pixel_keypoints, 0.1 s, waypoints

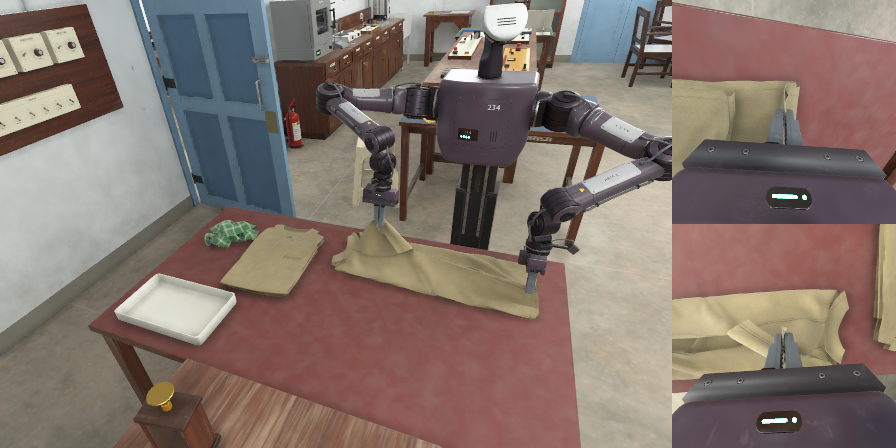R 145 -3 1344, -1 93 38, -91 -17 38, 4. L 576 192 1188, -2 94 34, -39 31 -87, 2. Base. Camera 932, -7 -83 -55

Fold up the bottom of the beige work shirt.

R548445539547496537544495534 L698538518691594517691592510 B500499500
